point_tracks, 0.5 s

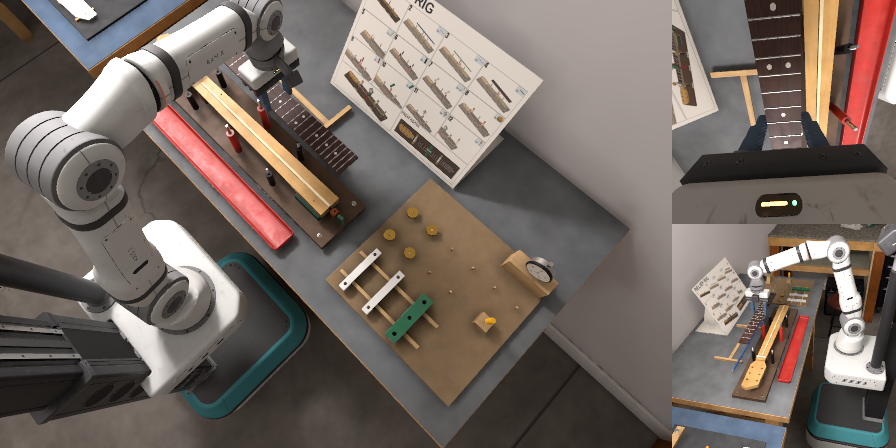R -127 -274 875, 1 31 95, -72 66 -21, 49. Camera 891, -2 -31 -95
0: (266.4, 56.8, 0.760)
1: (288.0, 86.2, 0.882)
2: (263.8, 105.4, 0.867)

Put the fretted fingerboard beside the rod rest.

0: (304.6, 50.1, 0.870)
1: (318.1, 78.1, 0.990)
2: (299.8, 92.4, 0.978)
